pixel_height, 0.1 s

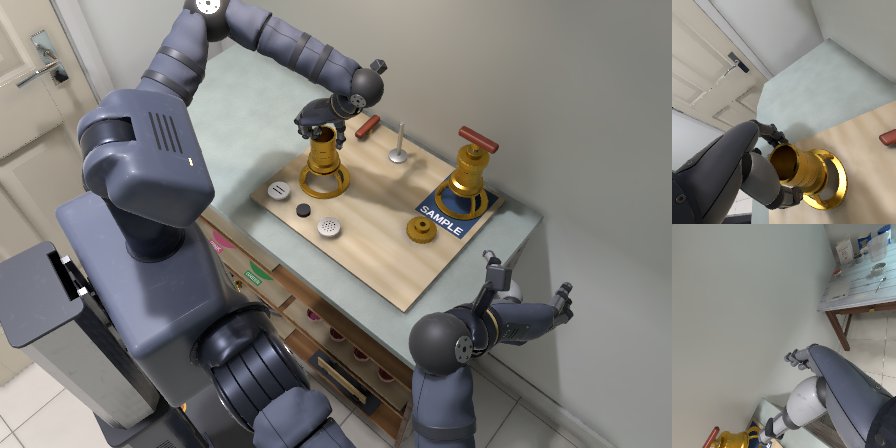R 271 678 401, 27 36 89, 91 22 -36, 96, tips 15 -12 123, 21 106 124, 4 106 125, -13 107 122, -28 104 102. L -33 875 872, 0 100 0, 87 0 -49, 64, tips 15 -7 124, 24 -86 126, 7 -86 125, -10 -40 66, -22 -39 60. Base. Camera 1030, 0 81 59, 100 0 0

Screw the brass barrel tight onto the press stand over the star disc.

R526274352 L322137155500500500501t500500500i500500500m500500500r500500499l500500500 B500500500
